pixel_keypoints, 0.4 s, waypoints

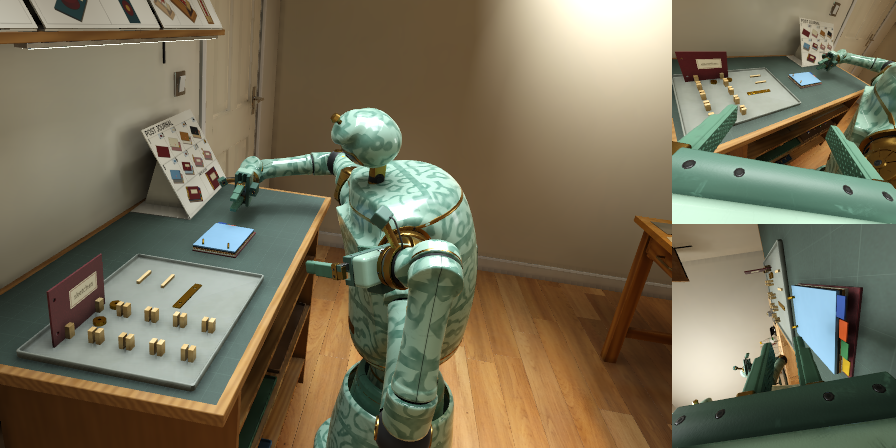R -304 -62 1549, -15 56 -82, -14 81 57, 25. L 6 61 902, -66 -3 75, 75 -18 64, 110. Base. Camera 632, 11 -92 -37

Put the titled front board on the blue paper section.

R393450423378467415372485414 L553560500 B500500500
